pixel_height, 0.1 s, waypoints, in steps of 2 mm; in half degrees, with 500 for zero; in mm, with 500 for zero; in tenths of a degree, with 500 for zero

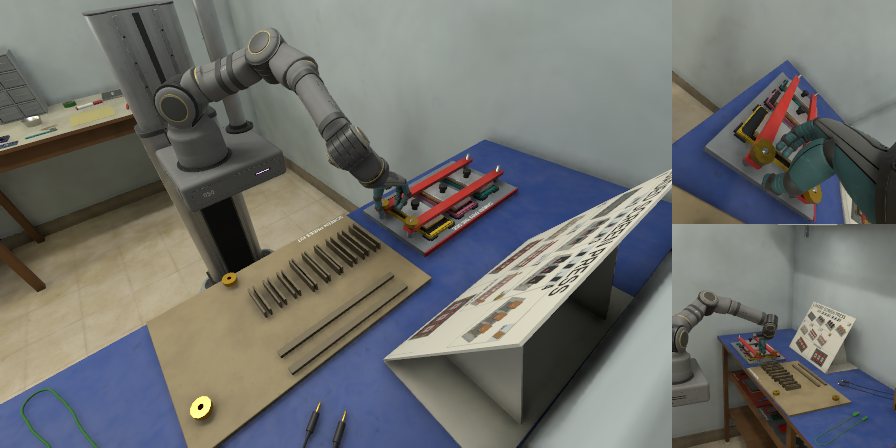R 85 450 578, 0 100 0, 87 0 49, 33, tips 13 17 105, 20 63 105, 6 62 106. Base. Camera 1288, -6 64 76, 100 9 0

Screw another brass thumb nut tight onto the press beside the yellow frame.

R380195419500500499500t500500500i500499500m499500500 B500499500
